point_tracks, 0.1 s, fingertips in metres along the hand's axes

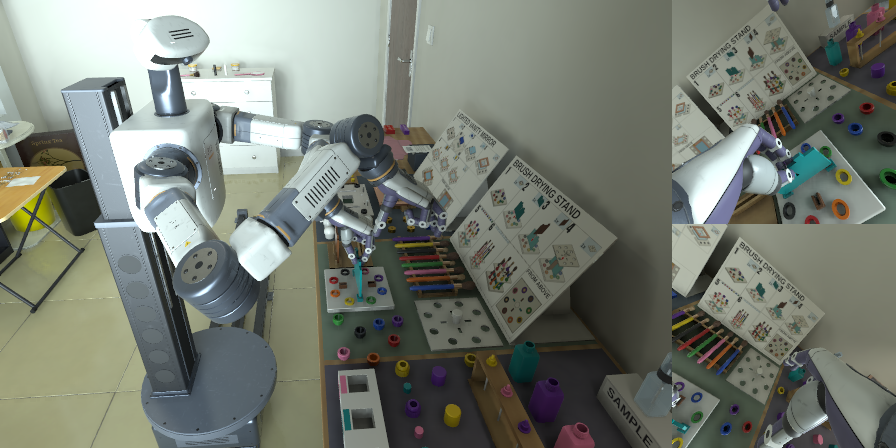R 138 11 815, 1 86 51, 100 -4 6, 96, tips 15 -12 123, 24 105 124, 6 106 125, -10 40 66, -22 39 60. L 54 85 1015, 5 89 45, -100 6 -1, 0, tips 15 -40 125, 23 -55 125, 6 -54 126, -10 -43 56, -22 -42 51. Base. Camera 680, -1 -86 -51
0: (411.2, 172.1, 0.754)
1: (376.4, 230.1, 0.812)
2: (435.0, 227.6, 0.819)
3 thumb: (0.015, -0.012, 0.123)
4 index: (0.024, 0.105, 0.124)
5 middle: (0.006, 0.106, 0.125)
6 ring: (-0.010, 0.040, 0.066)
7 little: (-0.022, 0.039, 0.060)
10: (355.9, 213.3, 0.961)
11: (353.1, 258.0, 1.015)
12: (361.3, 257.5, 1.015)
13 thumb: (0.015, -0.040, 0.125)
14 index: (0.023, -0.055, 0.125)
15 middle: (0.006, -0.054, 0.126)
16 ring: (-0.010, -0.043, 0.056)
17 little: (-0.022, -0.042, 0.051)
base: (0.000, 0.000, 0.000)

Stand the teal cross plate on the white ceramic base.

0: (411.1, 172.1, 0.754)
1: (376.3, 230.1, 0.812)
2: (435.0, 227.6, 0.819)
5 middle: (0.005, 0.106, 0.125)
6 ring: (-0.010, 0.040, 0.067)
7 little: (-0.021, 0.039, 0.060)
10: (356.1, 215.2, 0.957)
11: (352.9, 259.0, 1.015)
12: (361.3, 258.5, 1.015)
13 thumb: (0.016, -0.056, 0.119)
14 index: (0.022, -0.048, 0.123)
15 middle: (0.006, -0.046, 0.122)
